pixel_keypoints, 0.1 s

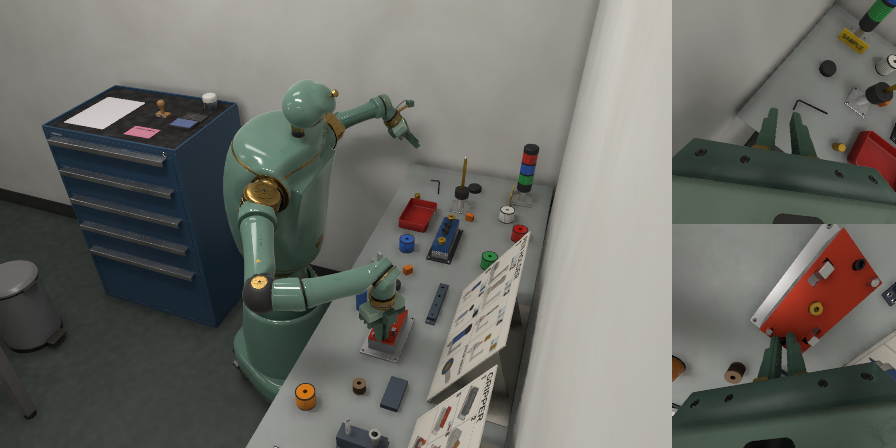R 120 290 1450, 4 80 59, 85 -34 40, 9. L 304 -309 2114, 68 58 46, 6 58 -81, 19. Base. Camera 1157, -4 -81 -59

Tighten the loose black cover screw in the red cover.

R545614500541665502548662498 L558347500 B500500500
